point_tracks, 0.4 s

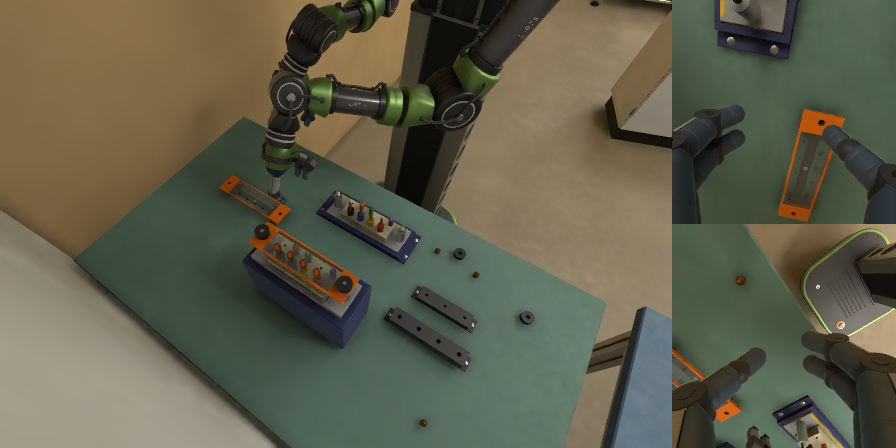R -104 -271 920, 2 53 85, 90 -37 21, 30, tips 0 -24 146, 12 23 147, -12 23 147. L -107 -93 846, 9 47 88, -49 79 -37, 66, tips 0 42 146, 12 -41 147, -12 -41 146. Base. Camera 763, -2 -53 -85
0: (289.8, 80.5, 0.818)
1: (286.9, 123.2, 0.915)
2: (304.3, 117.4, 0.925)
3: (0.000, -0.024, 0.146)
4: (0.012, 0.023, 0.147)
5: (-0.012, 0.023, 0.147)
10: (279.6, 152.8, 0.741)
11: (281.5, 198.1, 0.830)
12: (300.4, 171.8, 0.862)
13: (0.000, 0.042, 0.146)
14: (0.012, -0.041, 0.147)
15: (-0.012, -0.041, 0.146)
base: (0.000, 0.000, 0.000)

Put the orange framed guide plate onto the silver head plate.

0: (289.6, 80.6, 0.819)
1: (286.6, 123.3, 0.915)
2: (304.3, 117.5, 0.926)
3: (0.000, -0.024, 0.145)
5: (-0.012, 0.024, 0.147)
10: (240.8, 158.5, 0.789)
11: (242.7, 201.2, 0.876)
12: (264.4, 178.1, 0.910)
14: (0.012, -0.042, 0.147)
15: (-0.012, -0.040, 0.147)
